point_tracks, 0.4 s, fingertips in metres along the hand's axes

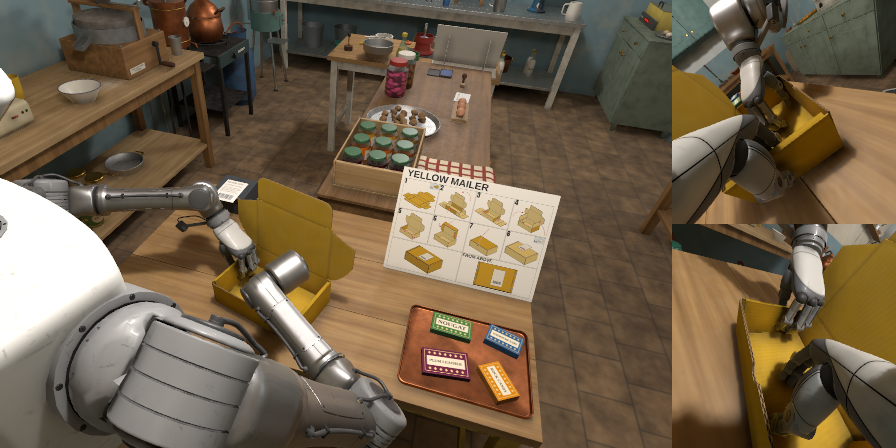R -168 216 1091, -10 84 53, -28 -54 80, 48, tips 13 19 134, 25 84 136, 6 83 136, -12 83 131. L -267 132 1169, -2 79 62, -84 -34 41, 3, tips 17 -42 132, 26 -62 134, 6 -62 134, -11 -62 130. Base. Camera 885, 5 -78 -63
0: (270.7, 270.6, 1.027)
1: (271.7, 316.4, 1.064)
2: (267.7, 297.9, 1.118)
3 thumb: (0.013, 0.019, 0.134)
4 index: (0.025, 0.084, 0.136)
5 middle: (0.006, 0.083, 0.136)
6 ring: (-0.012, 0.083, 0.131)
10: (232.5, 237.7, 1.095)
11: (235.0, 269.3, 1.174)
12: (241.3, 272.6, 1.164)
13 thumb: (0.017, -0.042, 0.132)
14 index: (0.026, -0.062, 0.134)
15 middle: (0.006, -0.062, 0.134)
16 ring: (-0.011, -0.062, 0.130)
base: (0.000, 0.000, 0.000)

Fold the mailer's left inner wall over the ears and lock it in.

0: (266.7, 252.4, 0.988)
1: (267.8, 301.2, 1.023)
2: (263.7, 282.4, 1.079)
4 index: (0.025, 0.083, 0.136)
5 middle: (0.007, 0.088, 0.137)
6 ring: (-0.011, 0.084, 0.131)
10: (236.1, 239.7, 1.092)
11: (235.9, 269.7, 1.173)
12: (241.5, 272.9, 1.166)
13 thumb: (0.014, -0.071, 0.118)
14 index: (0.023, -0.045, 0.127)
15 middle: (0.005, -0.051, 0.129)
16 ring: (-0.011, -0.057, 0.129)
